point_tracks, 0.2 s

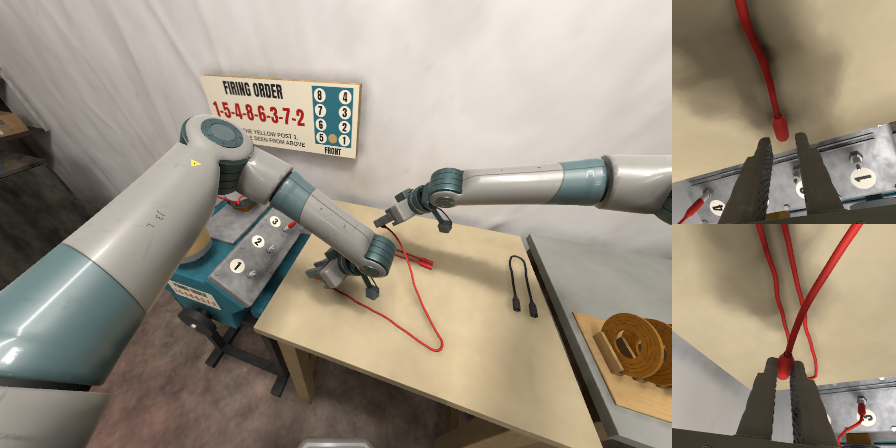R 142 -7 728, -39 27 88, -78 40 -47, 14. L -63 133 667, -55 27 79, -61 51 -60, 25. Base. Head 0 40. Camera 570, 0 -76 -65
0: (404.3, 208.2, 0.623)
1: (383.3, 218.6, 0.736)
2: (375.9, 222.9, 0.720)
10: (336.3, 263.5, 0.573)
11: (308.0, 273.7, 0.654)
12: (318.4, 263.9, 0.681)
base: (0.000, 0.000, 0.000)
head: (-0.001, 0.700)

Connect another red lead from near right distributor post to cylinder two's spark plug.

0: (404.3, 208.2, 0.623)
1: (381.9, 219.5, 0.733)
2: (377.4, 222.0, 0.724)
10: (335.2, 267.8, 0.586)
11: (307.7, 277.3, 0.667)
12: (317.8, 267.5, 0.694)
head: (0.000, 0.699)
